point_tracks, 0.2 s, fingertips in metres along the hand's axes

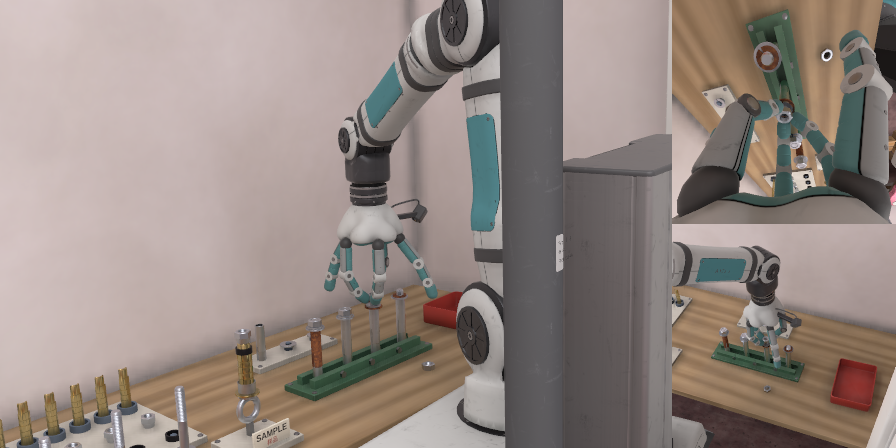R 60 112 1393, 5 98 21, -40 21 -89, 15, tips 0 -15 146, 90 -30 145, 9 13 147, -9 12 146, -89 -29 145. Camera 1337, -5 -98 -20
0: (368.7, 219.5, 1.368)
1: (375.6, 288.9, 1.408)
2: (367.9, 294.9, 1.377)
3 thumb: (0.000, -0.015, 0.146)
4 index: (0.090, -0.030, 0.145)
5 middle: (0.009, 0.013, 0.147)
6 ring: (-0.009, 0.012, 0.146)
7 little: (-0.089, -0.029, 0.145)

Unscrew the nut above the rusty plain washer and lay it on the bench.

0: (368.8, 219.2, 1.368)
1: (371.4, 289.8, 1.402)
2: (372.5, 293.4, 1.382)
3 thumb: (0.000, -0.004, 0.140)
4 index: (0.090, -0.029, 0.145)
5 middle: (0.003, 0.001, 0.140)
6 ring: (-0.002, 0.005, 0.141)
7 little: (-0.090, -0.029, 0.145)
